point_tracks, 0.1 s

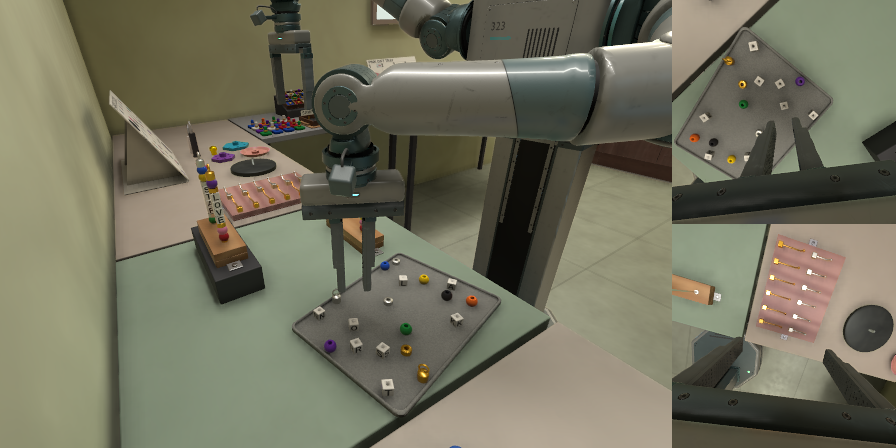R -112 -327 922, 4 88 47, -62 -35 70, 128. L 27 85 515, 5 88 48, -100 5 1, 26. Base. Camera 400, -4 -88 -47
0: (288.7, 51.1, 0.865)
1: (309.1, 104.0, 0.870)
2: (279.4, 98.4, 0.974)
10: (351.1, 208.1, 0.457)
11: (337.7, 280.5, 0.515)
12: (368.5, 279.2, 0.515)
base: (0.000, 0.000, 0.000)

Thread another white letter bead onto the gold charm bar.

0: (288.7, 51.1, 0.866)
1: (309.1, 103.9, 0.870)
2: (279.4, 98.5, 0.974)
10: (350.8, 233.9, 0.455)
11: (336.7, 305.0, 0.510)
12: (367.5, 302.1, 0.513)
